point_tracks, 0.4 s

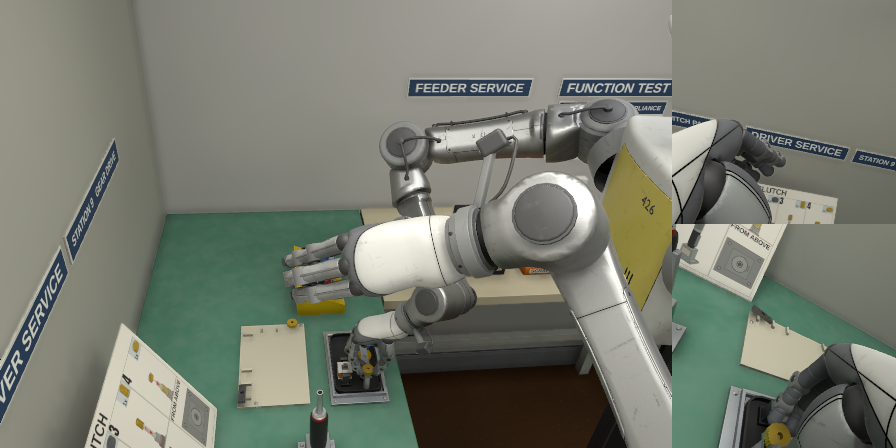R 67 298 1171, -6 83 56, -96 -20 19, 16, tips 16 34 134, 26 66 135, 7 66 135, -11 47 60. L 11 37 624, -35 17 92, 91 -18 38, 104, tips 9 10 133, 25 -112 135, 7 -113 135, -11 -113 131. Camera 1776, 4 -82 -56
0: (373.3, 324.7, 1.104)
1: (375.8, 368.6, 1.168)
2: (359.1, 364.3, 1.175)
3: (0.016, 0.034, 0.134)
4: (0.026, 0.066, 0.135)
5: (0.007, 0.066, 0.135)
6: (-0.011, 0.047, 0.060)
10: (393.1, 241.3, 0.514)
11: (393.3, 245.2, 0.648)
12: (292.5, 267.6, 0.601)
13: (0.009, 0.010, 0.133)
14: (0.025, -0.112, 0.135)
15: (0.007, -0.113, 0.135)
16: (-0.011, -0.113, 0.131)

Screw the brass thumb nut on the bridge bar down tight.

0: (373.0, 325.7, 1.102)
1: (374.0, 371.4, 1.162)
2: (360.0, 361.5, 1.181)
3: (0.016, 0.033, 0.134)
4: (0.026, 0.067, 0.135)
5: (0.007, 0.067, 0.135)
6: (-0.011, 0.046, 0.060)
10: (392.5, 241.2, 0.514)
11: (392.8, 245.2, 0.648)
12: (292.0, 267.4, 0.601)
